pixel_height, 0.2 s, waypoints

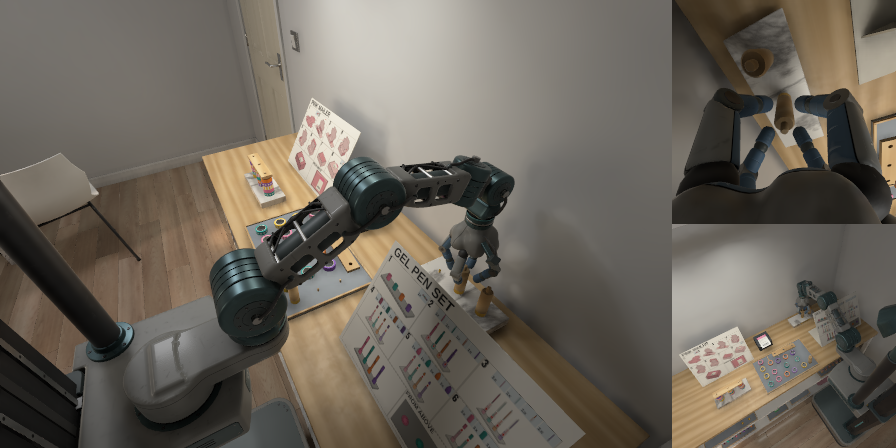R 293 649 581, 0 100 0, -74 0 67, 46, tips 0 -33 157, 32 0 157, 0 32 157, -32 0 157. Base. Camera 757, -3 64 77, 100 5 0

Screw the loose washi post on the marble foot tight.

R464270109500441500500t500500500i500500500m500500500r500500500 B500500500
